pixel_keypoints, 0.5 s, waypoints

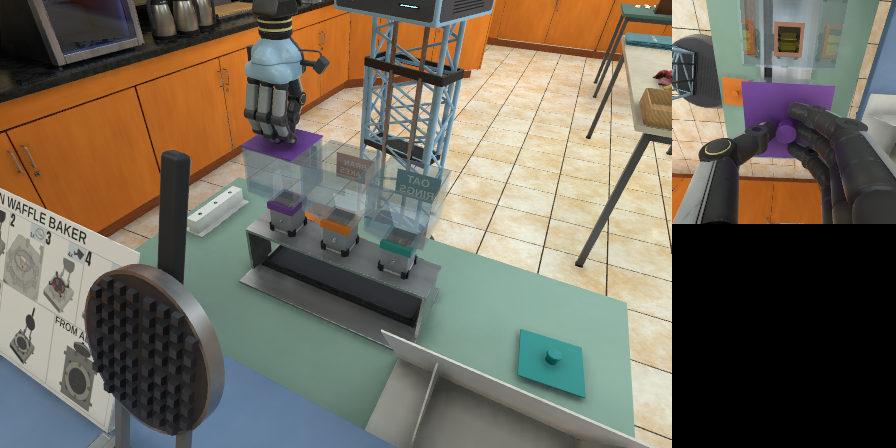R -108 -195 812, -1 79 61, -47 53 -70, 22, tips 0 -21 176, 30 14 177, 0 24 179, -30 16 177. Camera 732, 2 -79 -61

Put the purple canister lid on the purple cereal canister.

R442267501450354494443361507t500506498i500499500m500490497r500499500
